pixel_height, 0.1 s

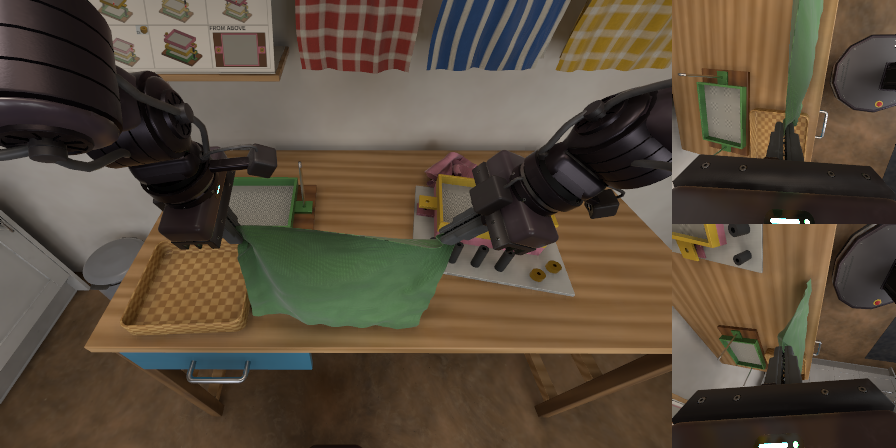R 164 320 276, -43 87 24, 1 26 -96, 2. L -146 319 277, 8 96 26, -1 26 -97, 2. Base. Head 0 47. Camera 597, 0 73 68, 100 0 0

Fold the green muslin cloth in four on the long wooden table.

R444231263498501500498 L239231263498500500498
